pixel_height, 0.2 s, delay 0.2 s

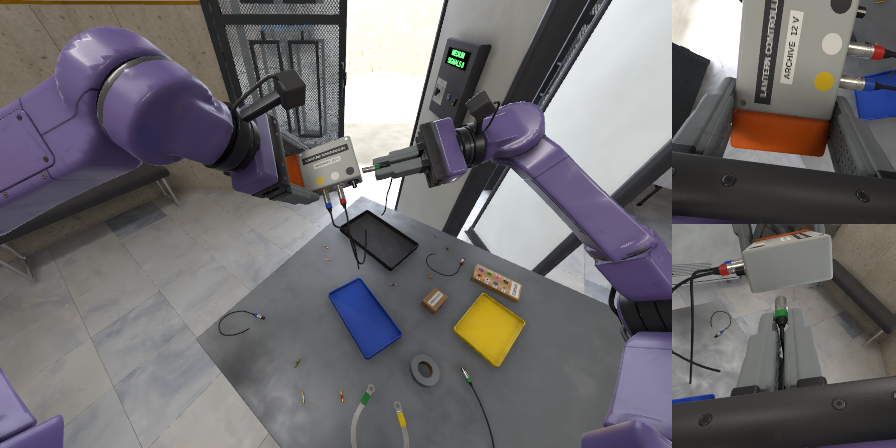R 78 200 344, -97 26 -5, -19 -57 80, 9. L -52 195 317, 47 67 58, 21 55 -80, 72. Base. Head 0 44. Camera 592, 0 70 72, 100 0 0

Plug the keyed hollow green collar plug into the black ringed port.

R387178373502525516499 L307187374464459483490 B500500500
